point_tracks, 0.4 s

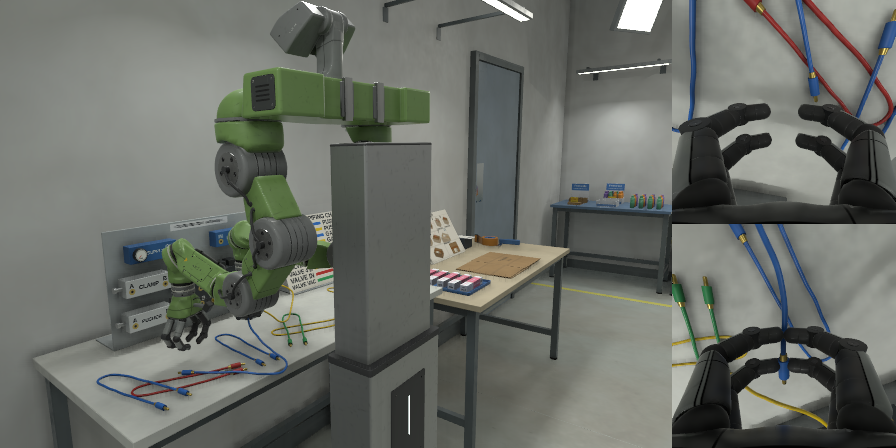R -266 284 1383, 2 99 16, -96 7 -27, 0, tips 19 -8 131, 18 8 131, -18 11 129, -18 -12 129. L -402 333 1245, 3 99 17, -42 16 -89, 26, tips 19 21 130, 18 -21 130, -18 -21 131, -18 21 131. Base. Camera 578, -2 -99 -16
0: (244.9, 278.6, 1.363)
1: (250.5, 316.5, 1.386)
2: (243.8, 317.3, 1.380)
3: (0.019, -0.008, 0.131)
4: (0.018, 0.008, 0.131)
5: (-0.018, 0.011, 0.129)
6: (-0.018, -0.012, 0.129)
10: (183.7, 303.1, 1.226)
11: (181.2, 348.8, 1.225)
12: (193.3, 341.9, 1.266)
13: (0.019, 0.021, 0.130)
14: (0.018, -0.021, 0.130)
15: (-0.018, -0.021, 0.131)
16: (-0.018, 0.021, 0.131)
base: (0.000, 0.000, 0.000)

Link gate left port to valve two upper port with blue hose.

0: (240.5, 278.7, 1.360)
1: (246.0, 317.2, 1.380)
2: (239.5, 317.2, 1.381)
3: (0.019, 0.013, 0.114)
4: (0.018, -0.023, 0.103)
5: (-0.018, -0.017, 0.106)
6: (-0.018, 0.017, 0.106)
10: (179.0, 303.9, 1.223)
11: (176.5, 349.8, 1.221)
12: (188.3, 342.9, 1.263)
15: (-0.018, -0.021, 0.130)
